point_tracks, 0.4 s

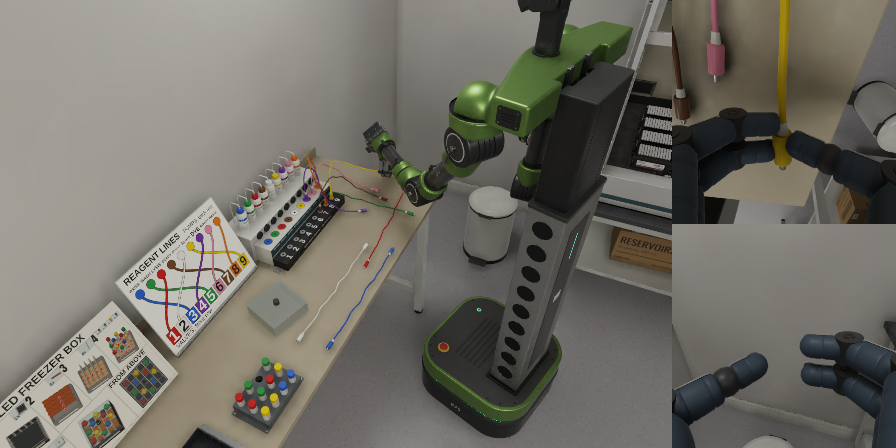R 825 -447 2198, 22 -61 76, 97 3 -26, 22, tips 0 -20 130, 12 19 131, -12 19 131. L 221 -210 2108, 18 77 61, 44 -62 66, 4, tips 0 10 125, 12 -11 129, -12 -12 131. Base. Camera 2121, -7 -74 -67
0: (527.7, 133.0, 2.107)
1: (520.7, 119.8, 2.203)
2: (531.0, 119.6, 2.192)
3: (0.000, -0.020, 0.130)
4: (0.012, 0.019, 0.131)
5: (-0.012, 0.019, 0.131)
10: (384.9, 147.4, 2.035)
11: (389.4, 170.9, 2.116)
12: (387.3, 174.0, 2.100)
13: (0.000, 0.010, 0.125)
14: (0.012, -0.011, 0.129)
15: (-0.012, -0.012, 0.131)
base: (0.000, 0.000, 0.000)

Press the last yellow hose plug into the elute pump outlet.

0: (527.7, 133.0, 2.107)
1: (520.6, 119.9, 2.203)
2: (531.0, 119.6, 2.192)
10: (376.7, 142.4, 1.963)
11: (378.5, 164.1, 2.057)
12: (376.0, 167.0, 2.047)
13: (0.000, -0.007, 0.112)
14: (0.012, 0.005, 0.120)
15: (-0.012, 0.007, 0.119)
